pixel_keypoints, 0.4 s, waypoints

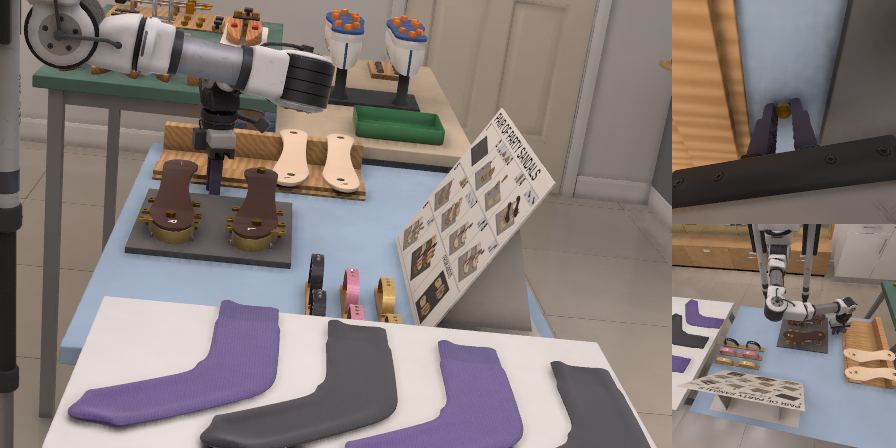R -235 -71 2101, -12 93 34, 29 36 -89, 17. Base. Camera 687, 12 -93 -34

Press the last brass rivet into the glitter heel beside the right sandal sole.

R382352500375435502380448497 B500500500
